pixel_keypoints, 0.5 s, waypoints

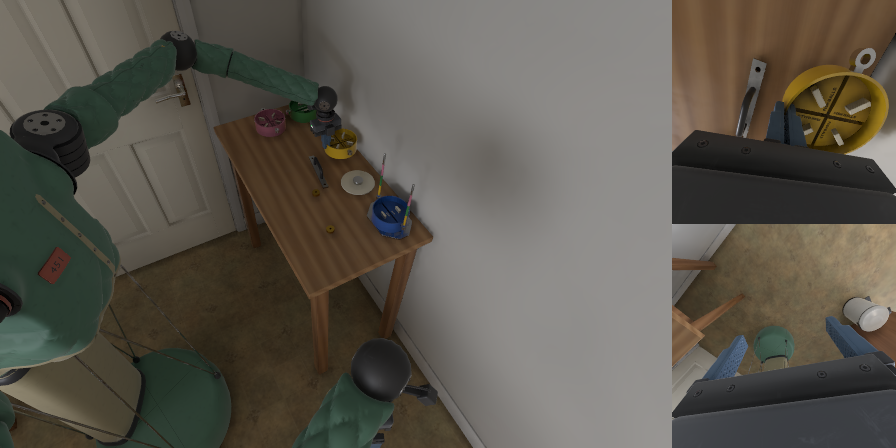R 61 345 756, -2 63 78, 6 78 -63, 110. L -38 -314 1597, 0 62 78, 89 -36 29, 3. Base. Camera 1129, 2 -63 -78

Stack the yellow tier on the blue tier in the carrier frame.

R538744499528721499536832499 L492291398495334404492336406 B500500500
